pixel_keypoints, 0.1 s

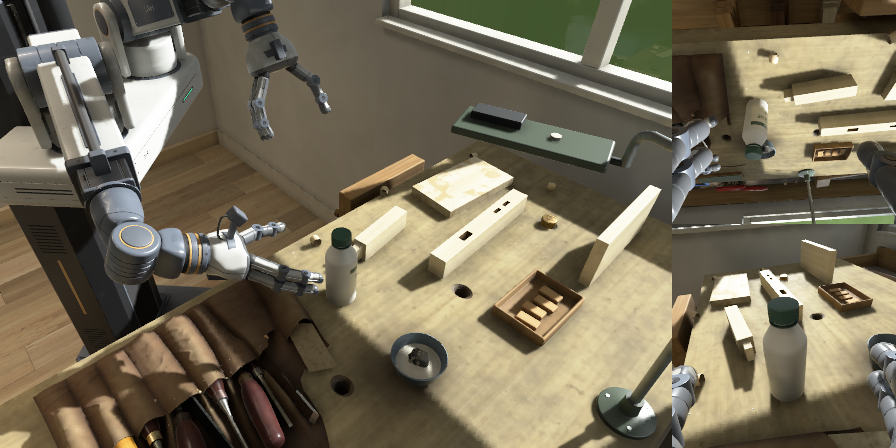R -69 49 789, 84 4 54, 42 57 -70, 126, tips 0 -75 146, 12 72 147, -12 72 147. L -74 -192 884, 35 89 28, 80 -44 41, 110, tips 0 64 146, 12 -63 147, -12 -63 147. Camera 680, 0 -77 -64

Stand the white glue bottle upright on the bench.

R375529473432498481463582479t500500500i500502500m500502499 L433243500488322501427361499t500500500i500500500m500500500
